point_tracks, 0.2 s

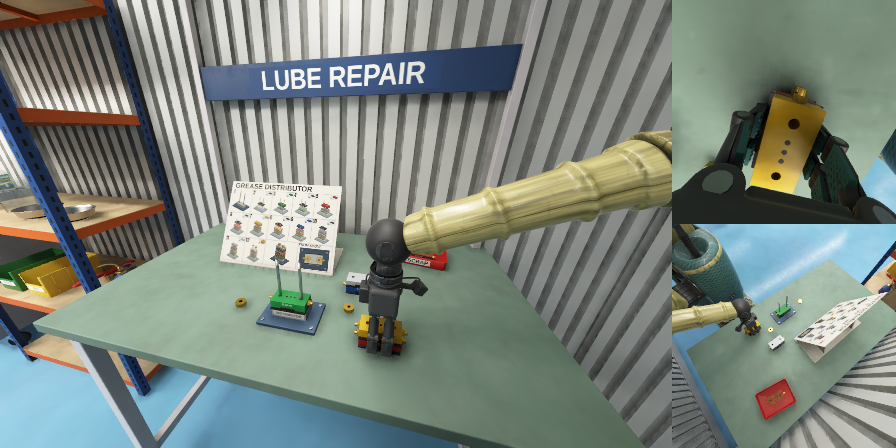R 98 247 498, 0 93 37, -24 36 -90, 52. Base. Camera 435, 0 -93 -38
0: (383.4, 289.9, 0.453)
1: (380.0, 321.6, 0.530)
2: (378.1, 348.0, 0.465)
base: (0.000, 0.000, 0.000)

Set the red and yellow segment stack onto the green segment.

0: (384.0, 285.3, 0.449)
1: (380.4, 319.5, 0.522)
2: (378.8, 341.9, 0.466)
